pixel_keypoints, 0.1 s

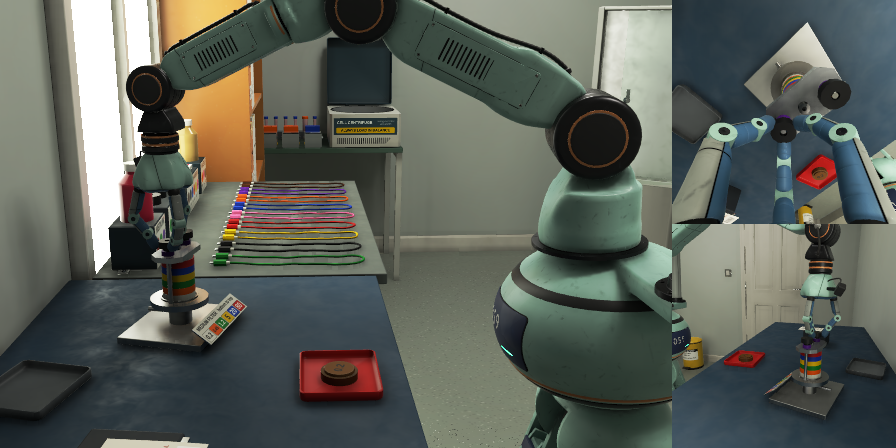R -280 27 1209, 1 96 27, 99 -4 12, 24, tips 0 -20 147, 18 10 146, -17 9 146. Base. Camera 516, 0 -96 -26

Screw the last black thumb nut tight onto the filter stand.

R327417500323523501341522499t500503498i497499499m503498498 B500500500
